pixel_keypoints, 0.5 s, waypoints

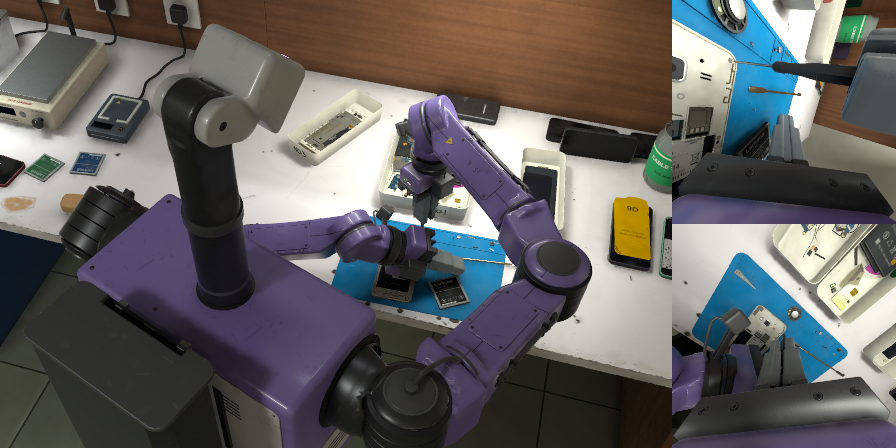R 157 -21 1442, 0 66 75, 79 -46 40, 7. L 214 74 1445, 88 26 40, 47 -54 -69, 0. Base. Camera 1165, 0 -66 -75

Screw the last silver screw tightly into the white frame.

R591412502581485505591482499 L561536500 B500500500
